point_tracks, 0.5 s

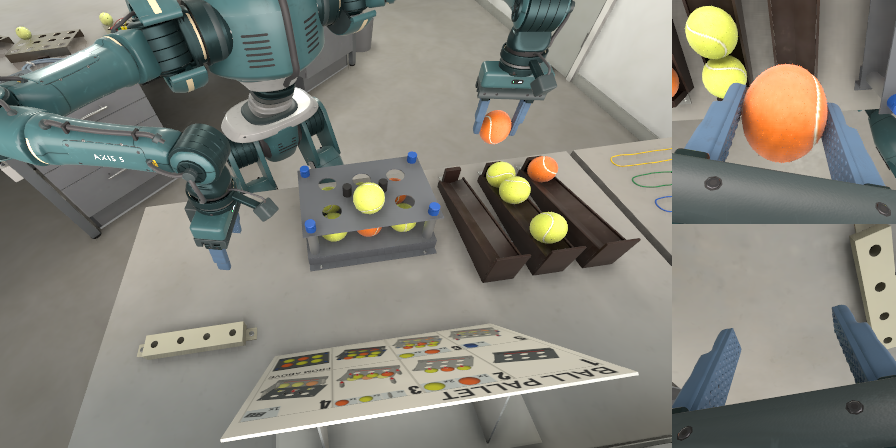R -193 38 575, -9 61 78, -4 78 -62, 70. L 319 -194 637, 6 62 78, -98 -10 15, 56. Base. Camera 626, -6 -62 -79
0: (214.6, 199.5, 0.481)
1: (234.6, 224.4, 0.603)
2: (222.1, 265.5, 0.547)
10: (517.0, 66.0, 0.543)
11: (474.0, 125.3, 0.643)
12: (514.3, 127.1, 0.631)
base: (0.000, 0.000, 0.000)

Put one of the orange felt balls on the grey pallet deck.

0: (214.5, 199.4, 0.481)
1: (234.5, 224.4, 0.603)
2: (222.0, 265.4, 0.548)
10: (451.4, 81.3, 0.525)
11: (418.0, 138.0, 0.628)
12: (457.4, 143.7, 0.611)
